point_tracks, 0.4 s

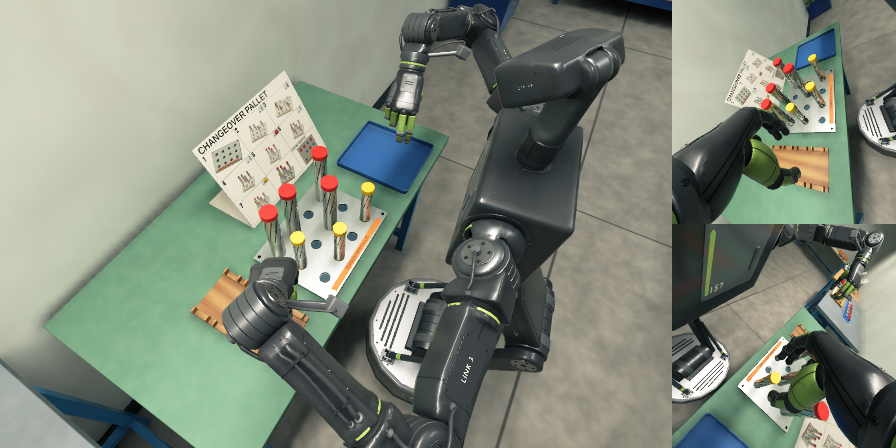R 174 -236 923, 1 56 83, -29 79 -54, 49, tips 15 14 124, 24 79 125, 7 79 125, -10 41 66, -22 39 60. L -87 134 682, 0 55 84, 2 83 -55, 52, tips 15 -14 124, 24 -80 125, 6 -80 125, -10 -40 66, -22 -39 59. Base. Camera 977, 0 -56 -83
0: (412.7, 87.1, 0.824)
1: (407.2, 119.7, 0.942)
2: (402.1, 138.0, 0.904)
3: (0.015, 0.014, 0.124)
4: (0.024, 0.079, 0.125)
5: (0.007, 0.079, 0.125)
6: (-0.010, 0.041, 0.066)
7: (-0.022, 0.039, 0.060)
10: (279.9, 265.8, 0.582)
11: (287.2, 314.0, 0.663)
12: (289.1, 277.5, 0.702)
13: (0.015, -0.014, 0.124)
14: (0.024, -0.080, 0.125)
15: (0.006, -0.080, 0.125)
16: (-0.010, -0.040, 0.066)
17: (-0.022, -0.039, 0.059)
base: (0.000, 0.000, 0.000)

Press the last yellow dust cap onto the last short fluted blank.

done
